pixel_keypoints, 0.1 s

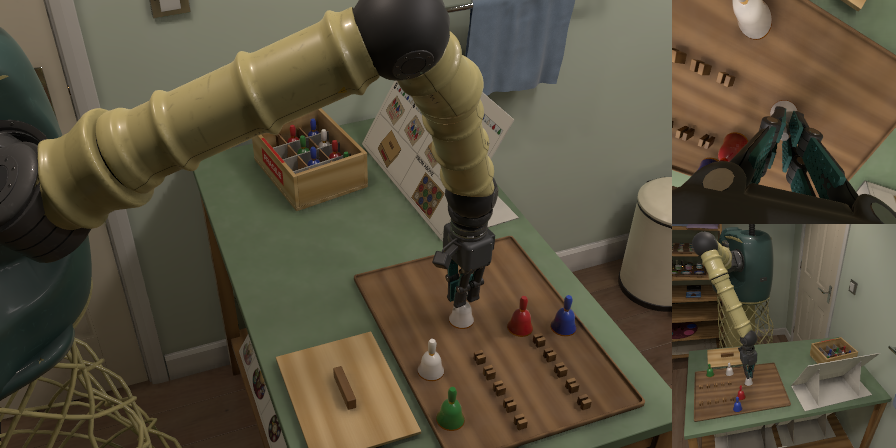R 236 127 1507, 4 78 62, -46 -54 71, 8. Base. Camera 1125, -4 -78 -62

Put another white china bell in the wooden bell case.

R631505486630586488623575485 B500500500
